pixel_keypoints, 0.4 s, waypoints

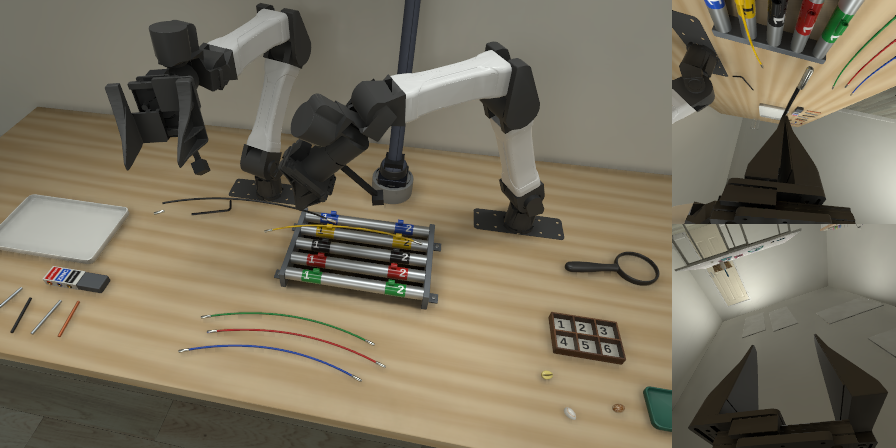R -263 -91 674, -2 64 -77, 100 -4 -6, 75. L -64 -35 872, -67 43 61, -17 71 -68, 1. Camera 775, -1 -70 -71

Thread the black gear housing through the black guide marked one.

R342347500288408500351403500 L475433578442486579443478573
